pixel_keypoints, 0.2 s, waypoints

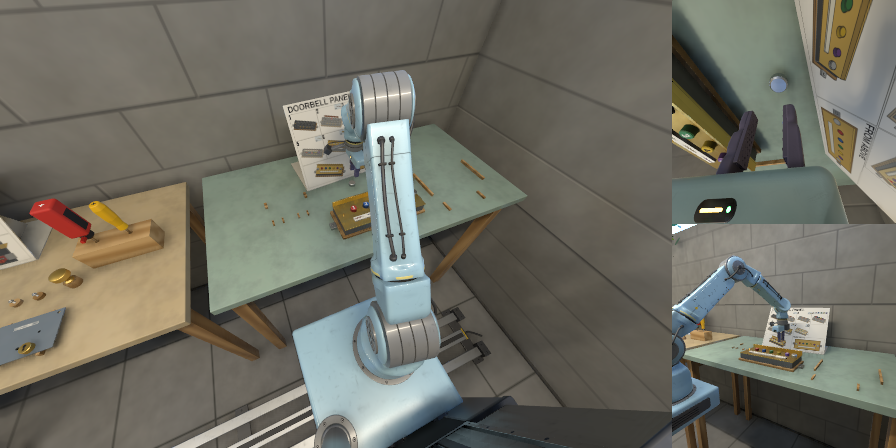R 62 -210 836, 0 61 79, -34 -74 57, 31. Base. Camera 615, 0 -61 -79

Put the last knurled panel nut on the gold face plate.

R517374512517423511512411510 B500500500
